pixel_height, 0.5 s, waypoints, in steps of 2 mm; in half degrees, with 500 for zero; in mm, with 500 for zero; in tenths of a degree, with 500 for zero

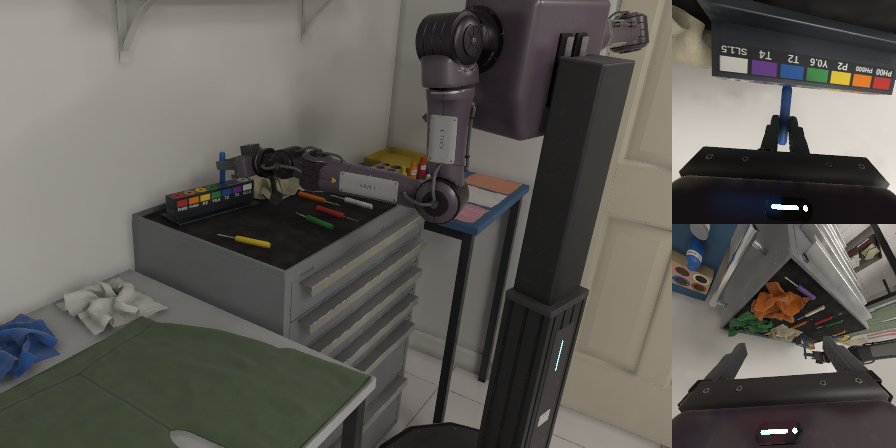R 303 387 1693, -72 67 -18, 24 0 -97, 110. L -243 467 1439, -79 25 56, -57 0 -82, 13. Base. Camera 1545, 3 39 92, 100 -7 0

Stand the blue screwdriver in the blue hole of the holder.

R434121579 L223164539500500500515 B500500500
